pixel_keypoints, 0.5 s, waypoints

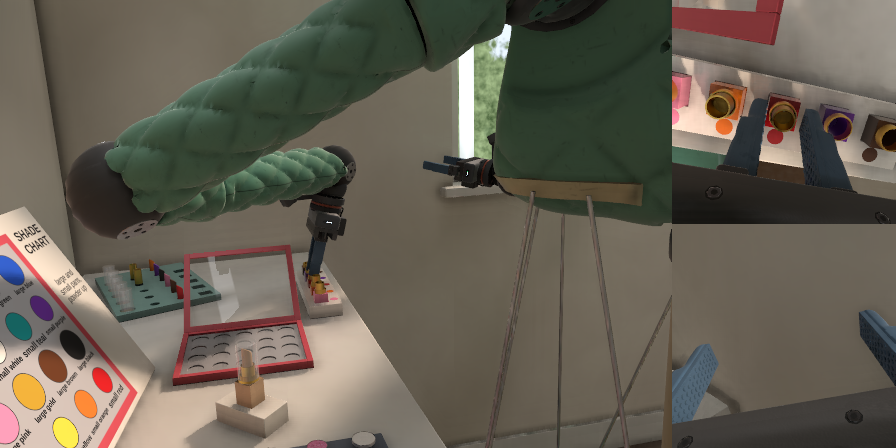R 270 -162 1443, -80 -24 54, 59 -21 78, 110. L -46 89 1116, -20 97 15, -18 -19 97, 27. Base. Camera 1155, -5 -98 -20

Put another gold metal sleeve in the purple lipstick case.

R643420500 L484458502471538502474547502 B500500500
